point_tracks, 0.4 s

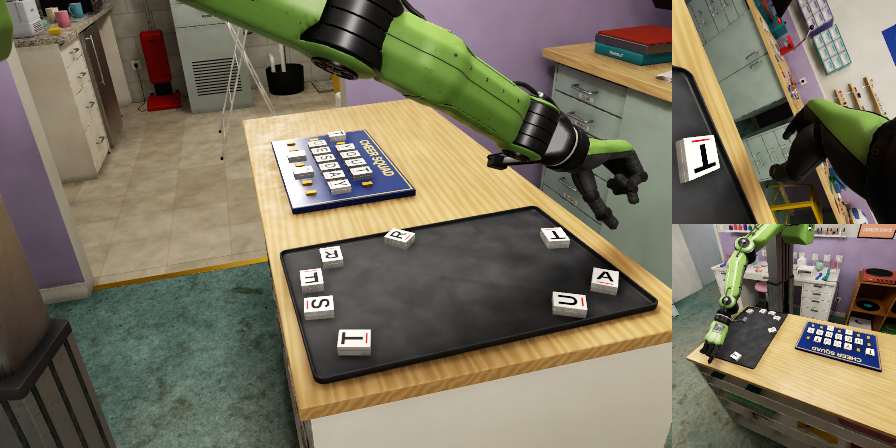R 422 -24 800, 54 82 20, 71 -57 41, 30, tips 15 16 124, 15 77 125, 6 43 74, -10 41 66. Base. Camera 1344, -7 -88 -48
0: (583.9, 137.9, 0.776)
1: (612.1, 216.2, 0.790)
2: (628.7, 197.4, 0.810)
3: (0.015, 0.016, 0.124)
4: (0.015, 0.077, 0.125)
5: (0.006, 0.043, 0.074)
6: (-0.010, 0.041, 0.066)
base: (0.000, 0.000, 0.000)

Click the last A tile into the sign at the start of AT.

0: (595.4, 154.3, 0.727)
1: (626.0, 238.1, 0.738)
2: (633.4, 219.5, 0.770)
4: (0.015, 0.078, 0.125)
5: (0.006, 0.043, 0.075)
